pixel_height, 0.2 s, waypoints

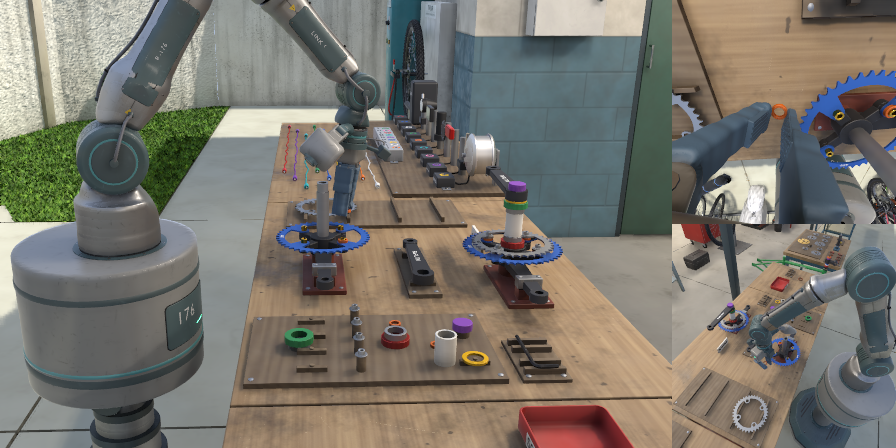R 11 437 1415, -13 99 -4, -28 -8 -96, 17. Base. Camera 513, 0 32 95, 100 0 0

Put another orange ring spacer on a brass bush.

R330211082494513502497 B500500500
